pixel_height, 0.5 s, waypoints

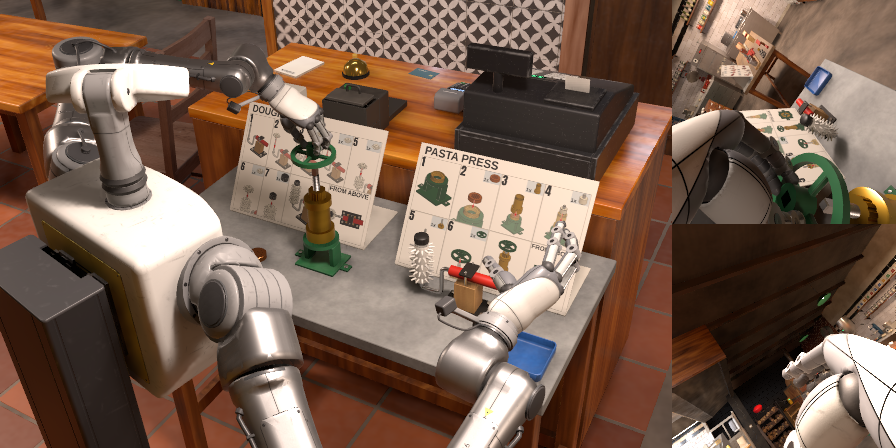R 243 727 982, 9 -2 100, 90 -43 -9, 104, tips 9 -10 133, 25 112 135, 7 113 135, -11 113 131. L -107 849 1564, 22 94 27, -83 3 56, 22, tips 15 -29 134, 25 -67 136, 6 -68 135, -11 -47 60. Base. Camera 1174, -4 56 83, 100 6 0

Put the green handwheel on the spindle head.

R523245448500500500500i500500500r500500500 L311150314495504501485t499482495i498510497m500509496r500501500 B500500500
